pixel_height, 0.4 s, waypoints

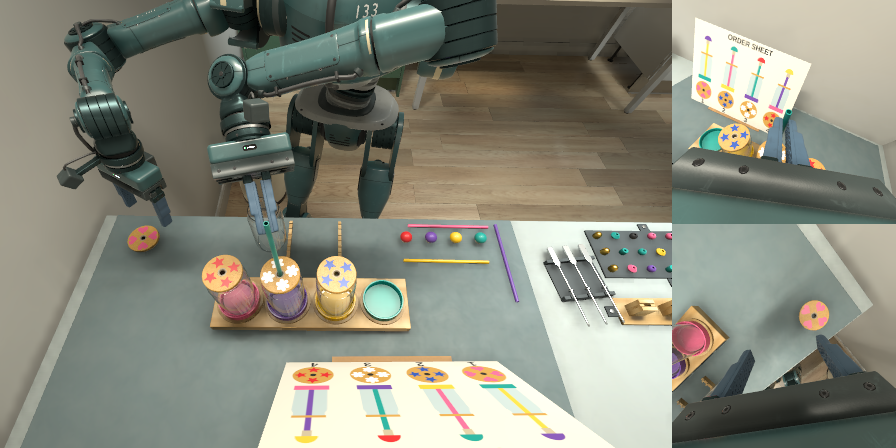R -366 562 385, -8 98 -16, -88 0 48, 86. L -89 406 253, 22 50 -84, -97 0 -26, 6. Base. Camera 726, 2 84 53, 100 -2 0

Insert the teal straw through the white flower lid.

R147209164500499500500 L273248248501500501494 B500500500
